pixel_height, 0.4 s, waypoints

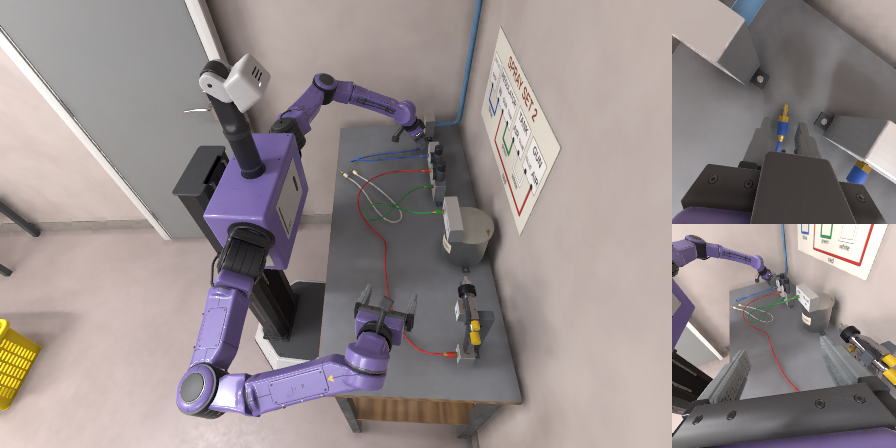R 33 750 380, 30 42 86, 95 -5 -31, 94. L 248 1045 1262, 39 91 14, 33 0 -94, 34. Base. Camera 1080, -10 77 63, 99 12 0

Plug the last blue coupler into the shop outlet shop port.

R390296330 L420146018500499499500 B500500500
